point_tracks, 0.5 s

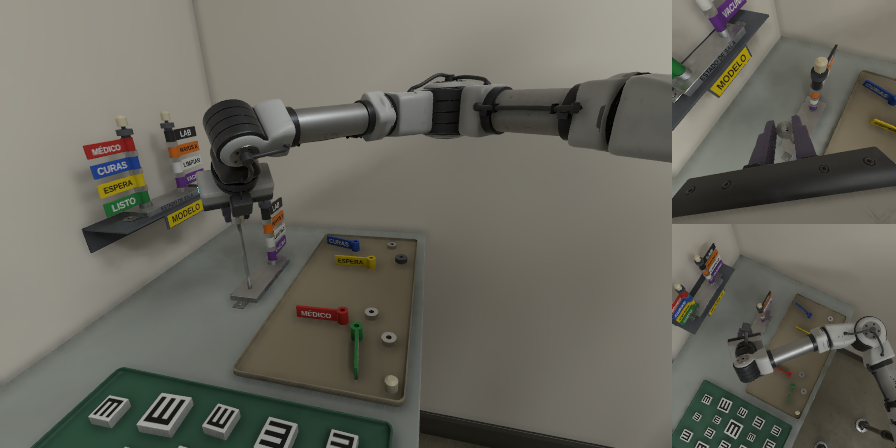R -185 -20 608, -26 42 87, 91 -20 37, 23. Camera 381, -5 -92 -38
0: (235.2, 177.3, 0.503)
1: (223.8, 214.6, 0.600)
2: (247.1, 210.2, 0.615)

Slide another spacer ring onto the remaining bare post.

0: (236.5, 185.1, 0.508)
1: (231.3, 219.7, 0.609)
2: (242.1, 217.5, 0.616)
